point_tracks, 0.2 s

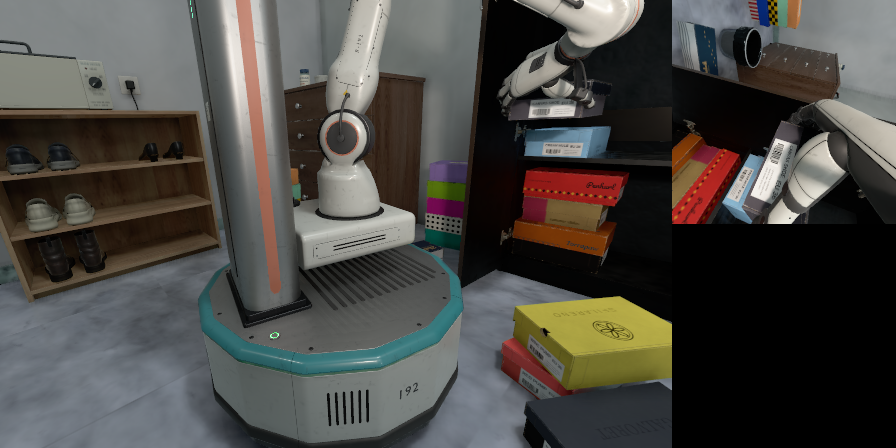R 556 -312 799, 70 23 68, -65 -20 73, 136, tips 22 -27 169, 30 158 171, 7 157 175, -17 163 164, -40 143 147. Base. Camera 614, -4 -95 -31
0: (532.3, 81.3, 0.717)
1: (580.0, 103.5, 0.742)
2: (511.6, 108.5, 0.856)
3: (0.022, -0.027, 0.169)
4: (0.030, 0.158, 0.171)
5: (0.007, 0.157, 0.175)
6: (-0.017, 0.163, 0.164)
7: (-0.040, 0.143, 0.147)
base: (0.000, 0.000, 0.000)

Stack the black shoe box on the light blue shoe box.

0: (535.9, 83.8, 0.739)
1: (582.8, 104.8, 0.762)
2: (515.8, 109.8, 0.877)
3: (0.017, -0.001, 0.174)
4: (0.030, 0.131, 0.178)
5: (0.005, 0.139, 0.177)
6: (-0.017, 0.160, 0.165)
7: (-0.038, 0.142, 0.148)
